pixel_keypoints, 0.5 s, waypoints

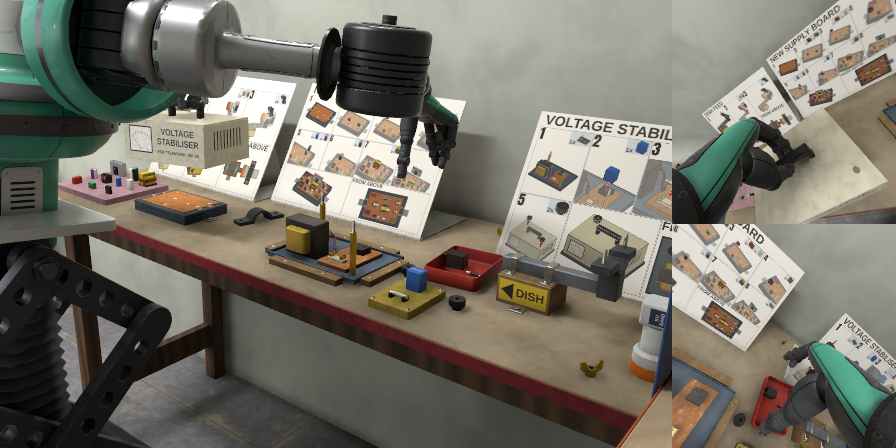R 148 -102 1195, -1 95 33, 65 -24 72, 93, tips 16 -9 124, 21 103 125, 5 96 126, -10 40 66, -21 39 60. L -295 -240 1359, -2 95 31, -47 27 -84, 8, tips 15 -36 124, 24 -59 125, 8 -59 126, -9 -34 65, -21 -40 53. Base. Camera 1192, 1 -95 -32

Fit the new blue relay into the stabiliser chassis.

R585311486566424490598408482t499512500i503488500m501497499r500501499l500500500 L347222500347318502354315497t504469485i497516493m498515493r500499499l500500500 B500500500
